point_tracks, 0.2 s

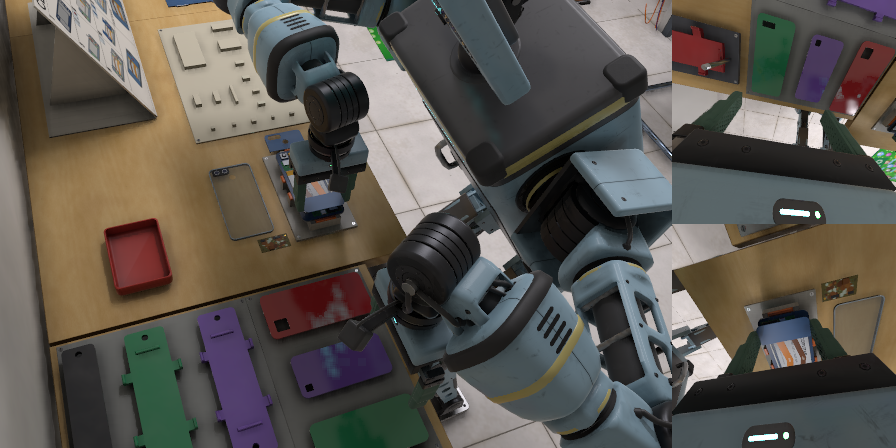R -22 -43 1063, -11 60 79, -93 22 -29, 69. L 76 161 794, -9 61 79, -35 -76 55, 110. Base. Camera 867, 9 -61 -79
0: (329.0, 145.8, 0.969)
1: (347.0, 191.3, 1.076)
2: (296.1, 202.5, 1.050)
10: (415.5, 304.3, 0.700)
11: (376.0, 310.1, 0.830)
12: (419.2, 402.4, 0.759)
base: (0.000, 0.000, 0.000)

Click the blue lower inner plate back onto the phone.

0: (328.9, 146.7, 0.970)
1: (345.1, 192.4, 1.077)
2: (297.8, 202.9, 1.053)
10: (415.6, 304.0, 0.700)
11: (376.1, 309.9, 0.830)
12: (419.3, 402.3, 0.759)
